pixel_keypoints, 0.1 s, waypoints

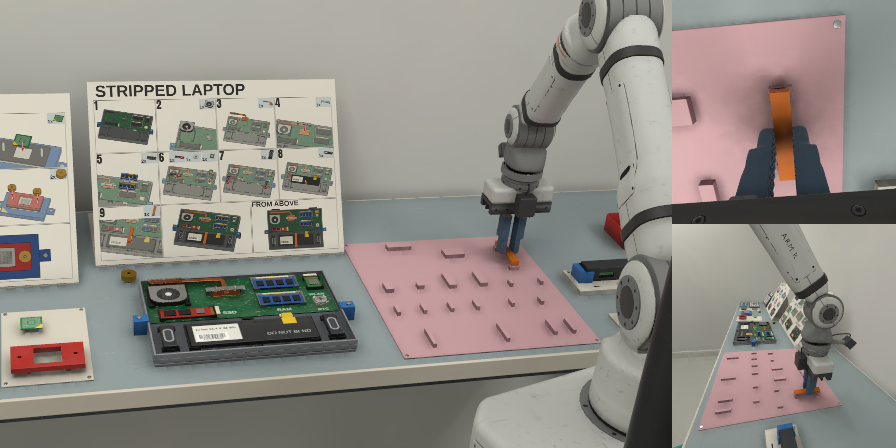R 299 37 1949, -9 88 46, 96 -4 27, 13. Base. Camera 923, 8 -89 -46

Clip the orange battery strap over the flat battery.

R682422496666516496677515494 B500500500
